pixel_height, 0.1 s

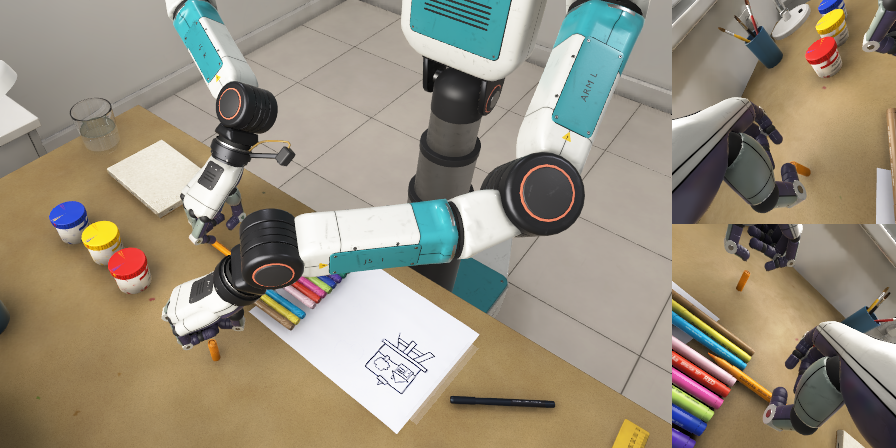R -188 688 625, 1 100 0, -64 0 -77, 11, tips 17 26 104, 17 69 106, 6 36 86, -8 31 78, -18 32 70. L -176 675 432, 0 100 1, 100 0 1, 12, tips 18 -26 104, 18 -70 105, 6 -36 87, -8 -32 78, -18 -32 70. Camera 739, 0 72 69, 100 -1 0

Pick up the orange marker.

R220235050500500500494t500502499i500495498m500500499r500499498l501499500 L207329063500500500499t500500500i500500500m500500500r500500499l500500500
